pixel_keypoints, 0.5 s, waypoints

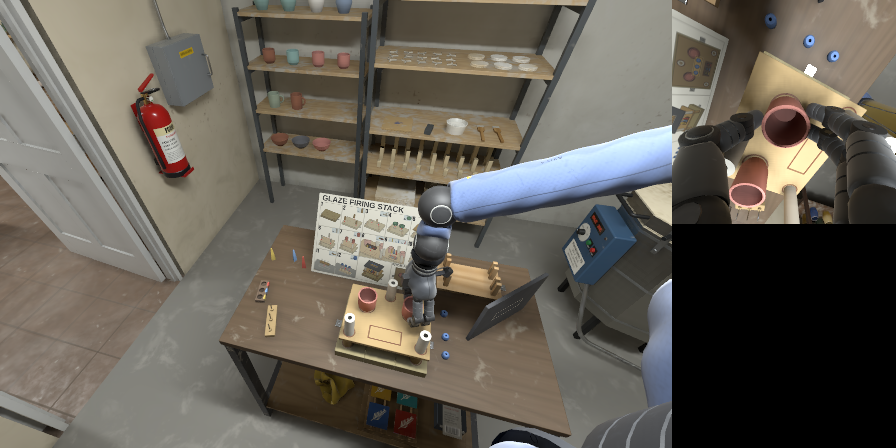R 219 239 862, 1 73 68, 15 67 -72, 54, tips 0 -38 176, 15 38 178, -15 37 178. Base. Camera 909, 0 -73 -68

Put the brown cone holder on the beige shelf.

R583577480570598486581635478t500498500i500502500m500503500 B500500500
